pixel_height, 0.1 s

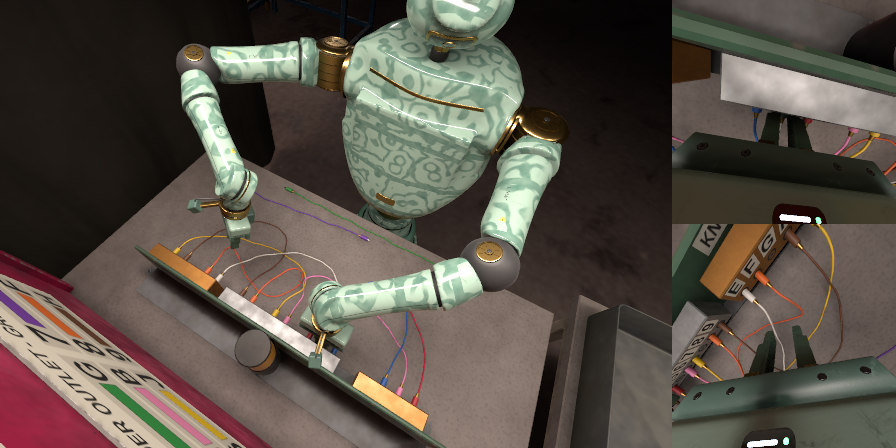R -245 714 383, -25 96 -13, -42 1 91, 24. L -3 782 142, -8 99 -13, -87 0 50, 12. Base. Camera 842, 3 85 52, 100 -4 0

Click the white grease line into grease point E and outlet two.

R232239127500500500500 L320344060498500501488
